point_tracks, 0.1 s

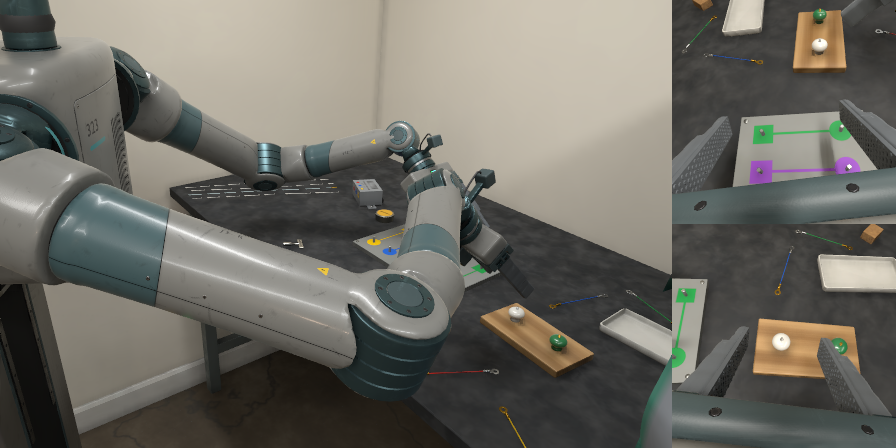R 307 95 961, 61 52 60, 45 40 -80, 80. L 278 22 1162, 50 84 -23, -75 27 -60, 124. Base. Camera 617, 3 -90 -43
0: (476.0, 242.5, 0.889)
1: (487.2, 263.2, 1.001)
2: (526.4, 289.8, 0.921)
10: (433.6, 187.8, 1.190)
11: (442.5, 243.2, 1.118)
12: (482.8, 224.1, 1.206)
base: (0.000, 0.000, 0.000)

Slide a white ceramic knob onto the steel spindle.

0: (472.9, 232.5, 0.875)
1: (484.6, 254.9, 0.987)
2: (524.1, 281.1, 0.907)
10: (433.6, 187.7, 1.190)
11: (442.5, 243.1, 1.119)
12: (482.9, 224.0, 1.206)
